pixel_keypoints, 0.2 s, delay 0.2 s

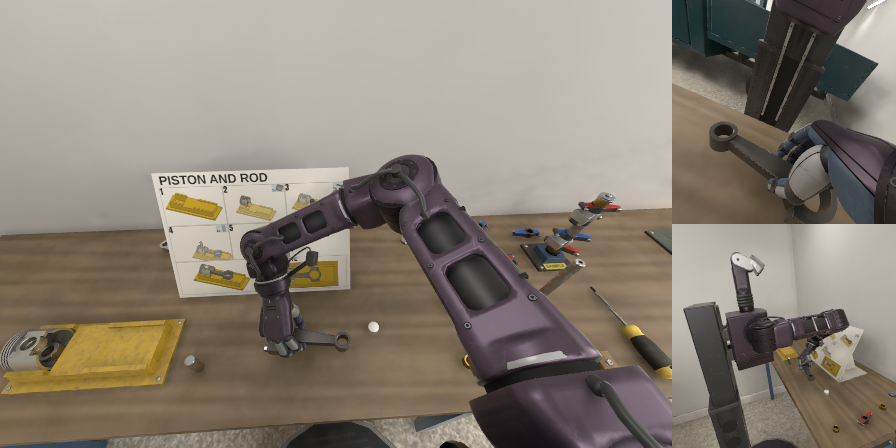R -71 224 497, 31 68 67, -8 72 -69, 20, tips 12 21 104, 20 53 105, 2 54 105, -8 29 54, -16 30 49. Base. Camera 576, 0 -69 -72

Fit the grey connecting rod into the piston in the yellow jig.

R427605449460651430453669451t505536483i497482492m502482491r499500499l501500500 B500500500
